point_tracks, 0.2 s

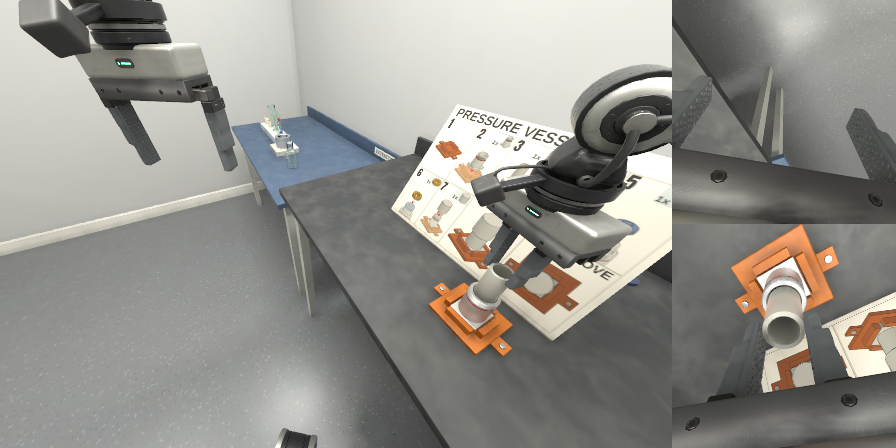R 243 64 323, 0 76 65, -22 -63 74, 32. L -202 -91 306, 0 76 65, -99 -10 12, 110. Base. Camera 395, 0 -76 -65
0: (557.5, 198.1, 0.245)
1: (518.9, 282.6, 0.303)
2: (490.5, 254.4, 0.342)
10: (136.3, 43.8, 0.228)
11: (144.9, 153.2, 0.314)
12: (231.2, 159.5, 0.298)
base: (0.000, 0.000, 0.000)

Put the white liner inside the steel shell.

0: (545.3, 214.0, 0.259)
1: (507.9, 288.8, 0.321)
2: (486.6, 266.1, 0.352)
10: (135.7, 43.3, 0.228)
11: (144.5, 153.0, 0.314)
12: (230.9, 159.3, 0.298)
